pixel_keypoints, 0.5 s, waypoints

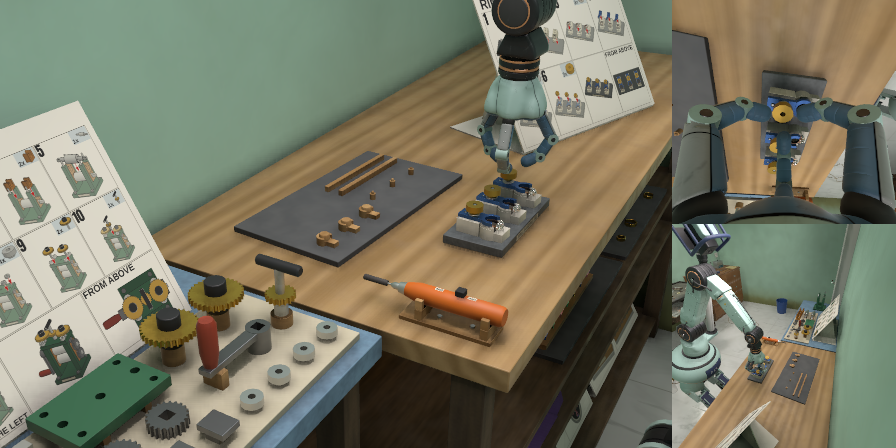R 276 -91 1286, 2 89 46, 57 37 -73, 32, tips 0 -24 133, 21 12 132, -21 12 133. Base. Camera 584, -2 -89 -46

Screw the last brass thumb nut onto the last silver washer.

R677325508658423508682440508t500500500i500500500m500500500 B500500500
